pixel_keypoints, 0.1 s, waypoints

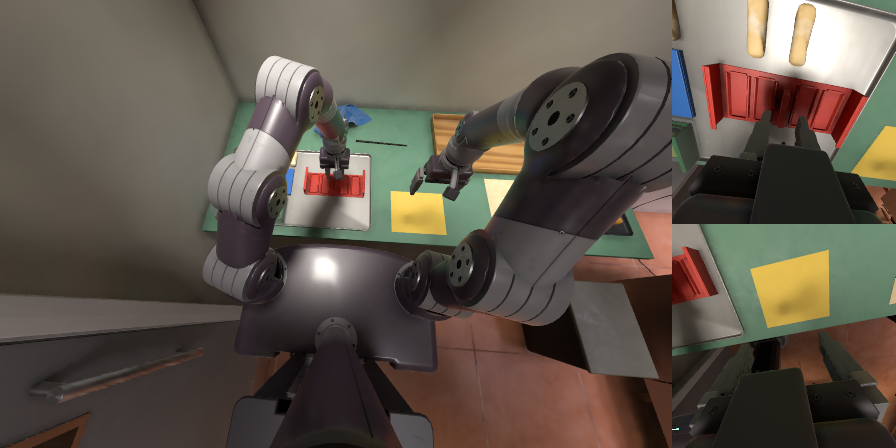R 271 -95 636, 0 36 93, 100 8 -3, 94. L -4 -180 820, 0 36 93, 100 6 -3, 36. Base. Camera 777, 0 -36 -93

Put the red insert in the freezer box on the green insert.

R614410499574446499614451499 L498399519506429516490428516 B500500500
